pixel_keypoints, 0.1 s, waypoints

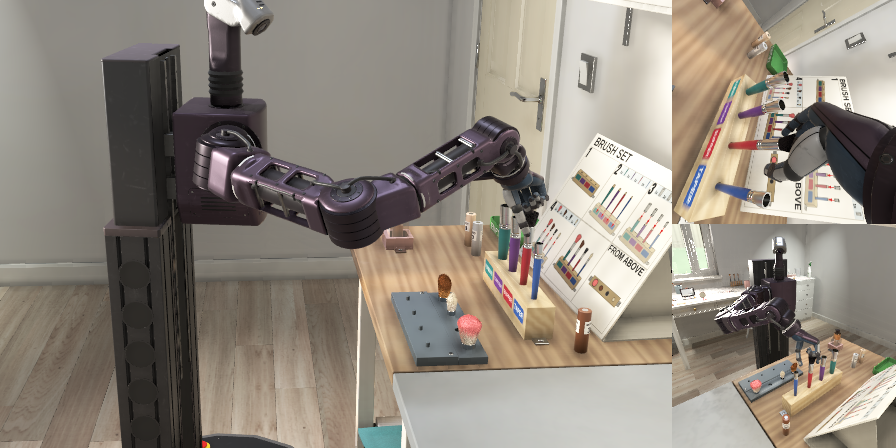R 335 1 1450, 35 92 18, 34 -31 89, 29, tips 12 11 105, 13 68 106, 5 36 64, -8 34 55, -18 33 50. Base. Camera 637, 1 -95 -32

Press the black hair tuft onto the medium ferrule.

R669399499688502497691488500t500500500i500500500m500501504r500500500l500500500 B500500500
